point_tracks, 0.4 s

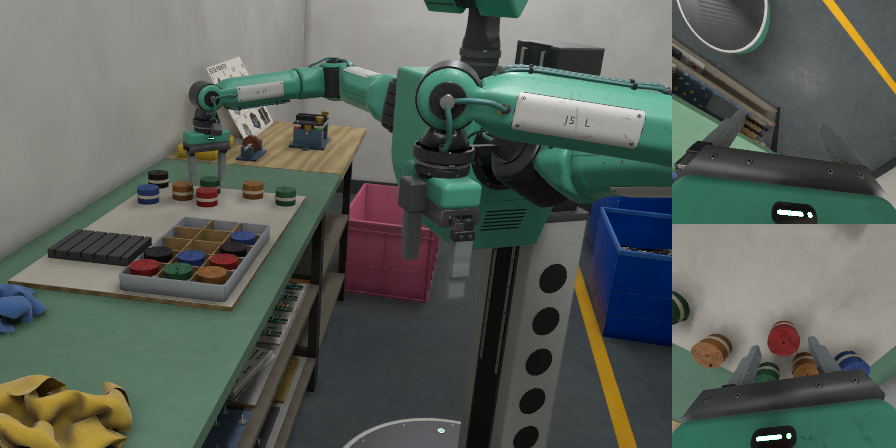R -334 -122 1795, -5 94 33, -81 16 -57, 70. L 115 53 836, -5 94 34, 32 34 -89, 110. Base. Camera 594, 5 -94 -34
0: (205.6, 130.2, 1.755)
1: (221.8, 173.7, 1.821)
2: (190.2, 178.0, 1.770)
10: (440.3, 171.1, 0.796)
11: (455.7, 289.7, 0.778)
12: (408.1, 247.3, 0.894)
base: (0.000, 0.000, 0.000)

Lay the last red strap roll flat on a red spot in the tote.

0: (205.0, 131.5, 1.764)
1: (221.1, 174.7, 1.830)
2: (189.6, 179.0, 1.779)
10: (440.3, 171.2, 0.796)
11: (455.7, 289.8, 0.778)
12: (408.2, 247.4, 0.894)
